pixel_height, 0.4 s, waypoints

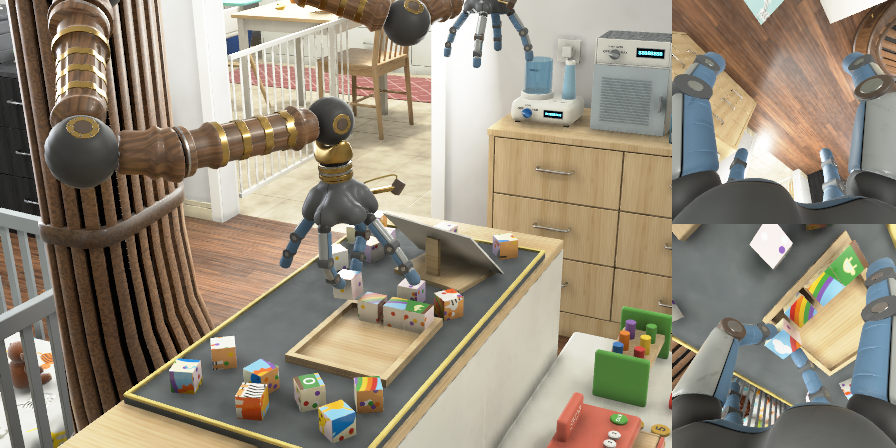R -6 702 1514, 7 100 -2, -50 1 -87, 36, tips 0 -28 179, 132 0 169, 0 28 179, -132 0 169. L 384 511 2456, 0 100 0, -39 0 -92, 195, tips 0 110 179, 110 0 179, 0 -110 179, -110 0 179. Base. Camera 801, -1 37 93, 100 4 0

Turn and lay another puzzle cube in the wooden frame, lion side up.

R354285077500501501485t500503499i500500500m500495498r499500499 L487052289500500500500 B500500500
